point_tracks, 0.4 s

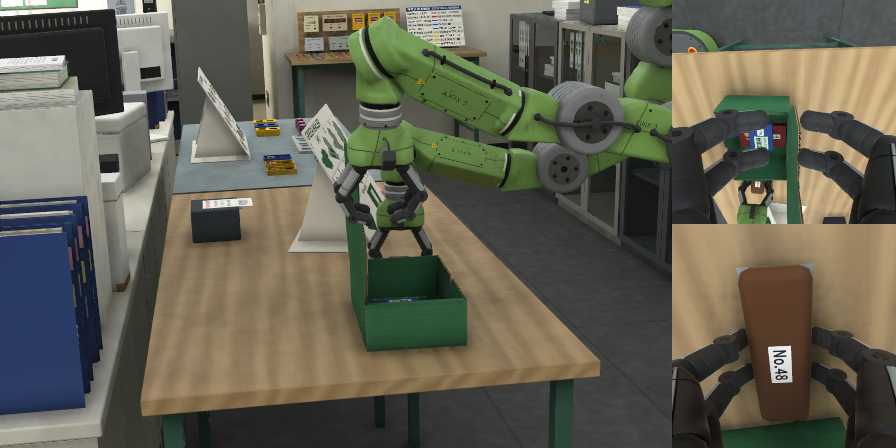R 128 92 1914, 4 96 26, 100 -2 -7, 49, tips 18 -36 146, 18 29 146, -18 30 146, -18 -34 146. L 64 -5 1430, 1 91 40, -100 4 -7, 24, tips 19 20 131, 18 -20 131, -18 -20 131, -18 20 131. Base. Camera 605, -4 -97 -26
0: (399.3, 210.7, 1.883)
1: (382.9, 270.1, 1.917)
2: (417.9, 269.6, 1.912)
3: (0.018, -0.036, 0.146)
4: (0.018, 0.029, 0.146)
5: (-0.018, 0.030, 0.146)
6: (-0.018, -0.034, 0.146)
10: (379.4, 142.1, 1.381)
11: (363.9, 220.3, 1.428)
12: (393.6, 219.1, 1.431)
13: (0.019, 0.020, 0.131)
14: (0.018, -0.020, 0.131)
15: (-0.018, -0.020, 0.131)
16: (-0.018, 0.020, 0.131)
base: (0.000, 0.000, 0.000)

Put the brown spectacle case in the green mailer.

0: (398.6, 186.2, 1.866)
1: (385.8, 246.5, 1.899)
2: (413.4, 246.0, 1.896)
3: (0.018, -0.024, 0.144)
4: (0.018, 0.009, 0.140)
5: (-0.018, 0.009, 0.141)
6: (-0.018, -0.010, 0.140)
10: (379.2, 142.1, 1.381)
11: (363.8, 220.3, 1.428)
12: (393.4, 219.1, 1.431)
14: (0.018, -0.019, 0.131)
